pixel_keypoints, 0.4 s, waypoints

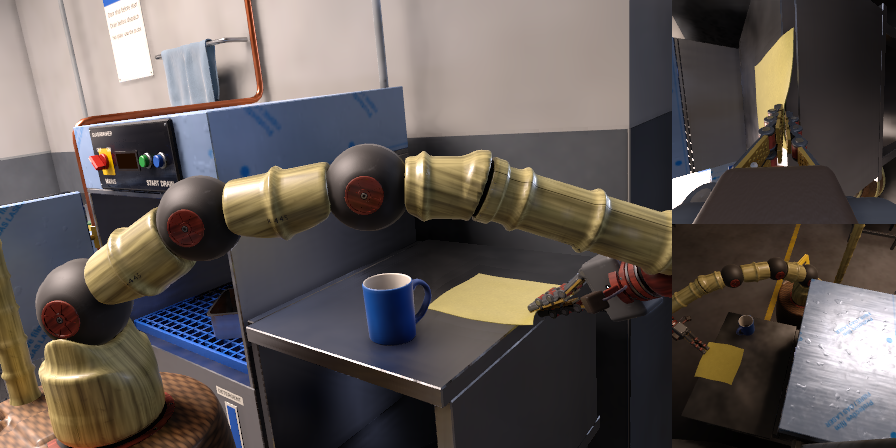R 342 133 909, -37 34 87, 46 87 -14, 2. Camera 1298, -12 -97 -23

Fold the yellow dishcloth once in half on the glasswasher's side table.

R765596500705616500710630500
